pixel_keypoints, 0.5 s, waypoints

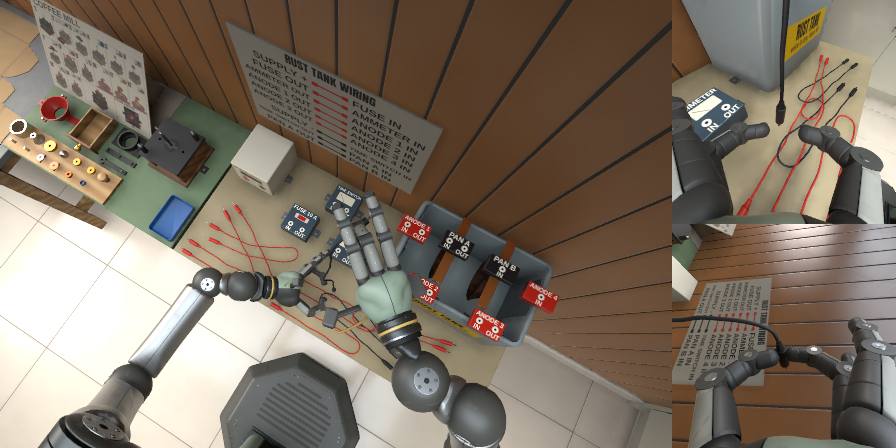R 29 4 610, -35 -87 33, -4 -34 -94, 5, tips 0 -14 128, 23 78 145, 0 9 132, -23 78 145. L -26 183 1096, 90 13 43, -1 96 -27, 30, tips 0 25 129, 23 -102 129, 0 -23 130, -23 -102 129. Base. Camera 1969, -1 -27 -96

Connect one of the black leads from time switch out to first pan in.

R549612501518505497518498505t500505498i500500500m500491495r500501500 L458589502498603504499583501t500493498i500504503m500509496r500504503 B500500500
